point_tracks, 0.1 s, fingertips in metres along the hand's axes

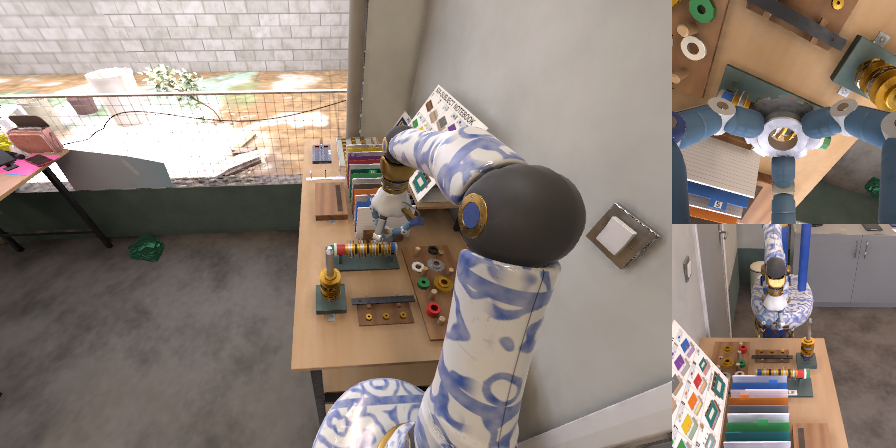R 129 26 708, -1 73 68, -100 -2 1, 30, tips 0 -24 131, 20 11 131, -19 11 131. Base. Camera 735, 0 -74 -68
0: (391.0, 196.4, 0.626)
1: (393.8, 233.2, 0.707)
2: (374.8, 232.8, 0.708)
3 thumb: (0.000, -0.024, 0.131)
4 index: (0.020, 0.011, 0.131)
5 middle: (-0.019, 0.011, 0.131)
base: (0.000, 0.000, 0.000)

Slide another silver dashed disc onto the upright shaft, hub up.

0: (370.1, 197.2, 0.605)
1: (372.6, 235.2, 0.686)
2: (358.8, 234.9, 0.686)
3 thumb: (0.000, -0.017, 0.128)
4 index: (0.008, 0.005, 0.124)
5 middle: (-0.008, 0.005, 0.125)
